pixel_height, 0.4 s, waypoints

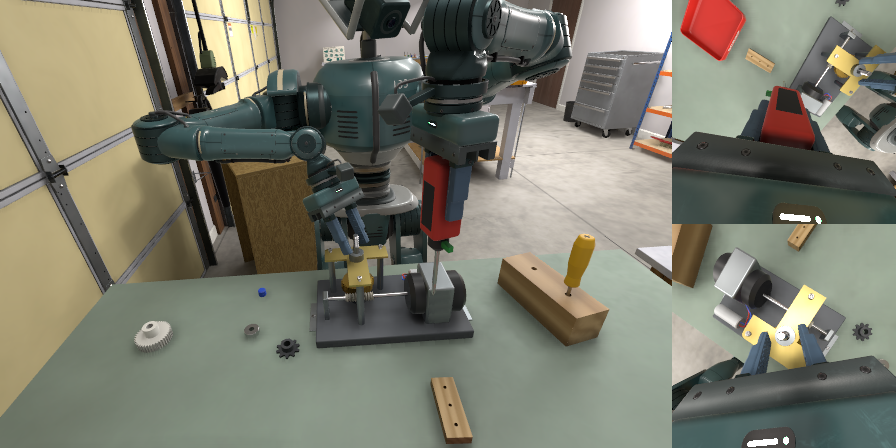R 13 363 565, 37 86 -35, -69 0 -72, 39. L 129 207 409, 0 100 -1, -28 1 96, 42. Base. Camera 526, -3 49 87, 100 6 0

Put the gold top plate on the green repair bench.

R354250144500500499461 L442201320500500500490 B500500500
